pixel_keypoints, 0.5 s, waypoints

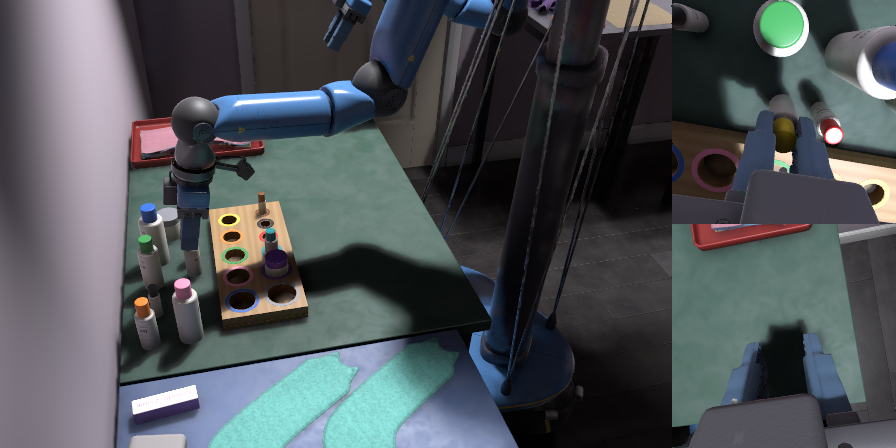R -7 -428 1507, -49 76 43, -23 -58 78, 30. L -253 25 1108, -18 81 55, -24 -58 78, 17. Base. Camera 1565, 1 -80 -60

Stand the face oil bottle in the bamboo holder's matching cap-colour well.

R521158500 L365392490360475490361491493 B500500500
